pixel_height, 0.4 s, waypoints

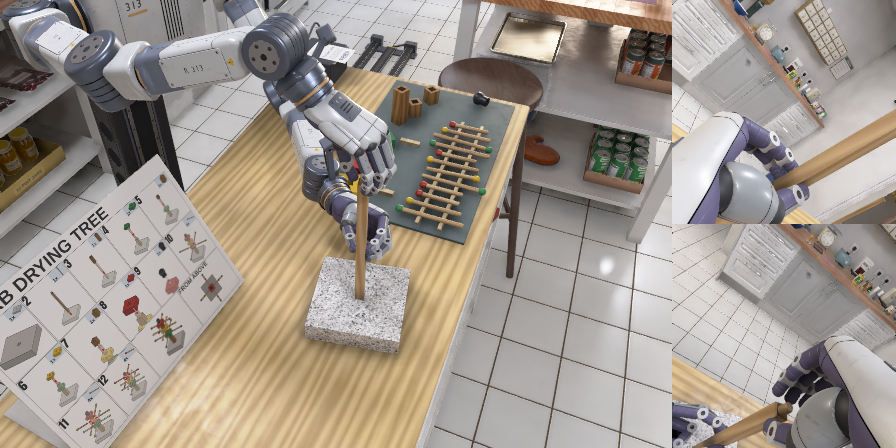R 45 562 668, 11 99 -6, 89 -12 -44, 21, tips 15 29 124, 21 64 125, 4 65 125, -12 66 122, -28 68 109. L 46 725 672, -16 -4 -99, -99 -1 16, 9, tips 23 -35 124, 23 -59 125, 7 -60 125, -10 -43 56, -22 -42 51. Base. Camera 882, 0 70 71, 100 -1 0

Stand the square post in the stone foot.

R364175320t500500500i500500500m500499500r500500500l500499500 L361250154501500501491t497467484i497517493m498515492r500501500l501500500 B500500500
